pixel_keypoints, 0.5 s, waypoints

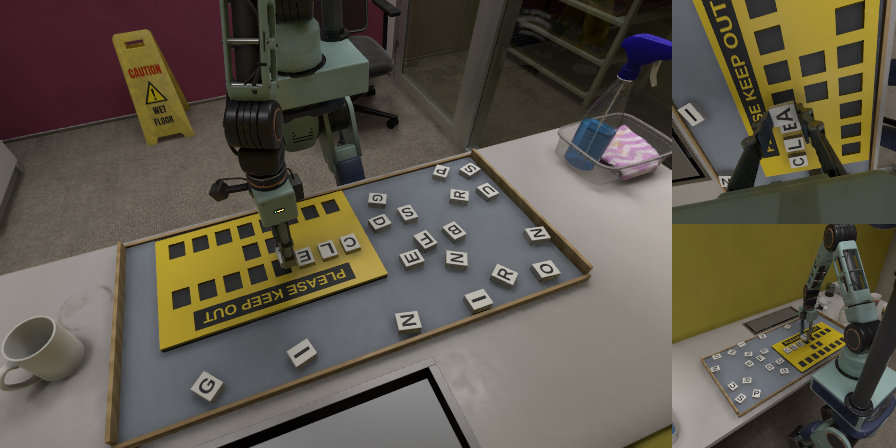R -100 48 723, 4 67 74, -37 -68 63, 41. Base. Camera 1400, -4 -67 -74

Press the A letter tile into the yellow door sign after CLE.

R432484523446561525440532515 B500500500
